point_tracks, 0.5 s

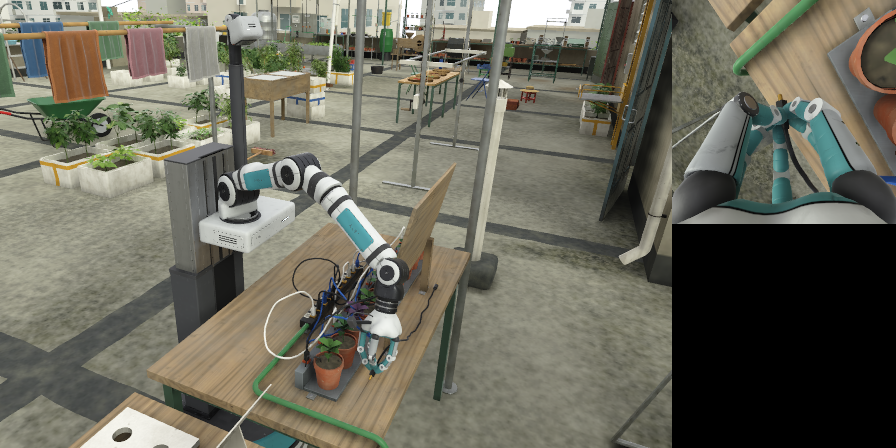R 101 370 1292, -18 98 7, 38 1 92, 7, tips 0 -7 138, 9 -2 144, 8 9 144, -12 8 142, -10 -5 146. Base. Camera 983, 3 -92 -40
0: (382.2, 320.6, 1.284)
1: (372.0, 366.6, 1.280)
2: (375.2, 363.9, 1.304)
3: (0.000, -0.007, 0.138)
4: (0.009, -0.002, 0.144)
5: (0.008, 0.009, 0.144)
6: (-0.012, 0.008, 0.142)
7: (-0.010, -0.005, 0.146)
base: (0.000, 0.000, 0.000)

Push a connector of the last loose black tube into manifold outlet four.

0: (379.4, 273.8, 1.232)
1: (370.2, 323.1, 1.207)
2: (378.1, 320.9, 1.252)
3: (0.000, 0.013, 0.121)
4: (-0.033, 0.011, 0.094)
5: (-0.018, -0.025, 0.099)
6: (0.016, -0.022, 0.101)
7: (0.034, 0.012, 0.091)
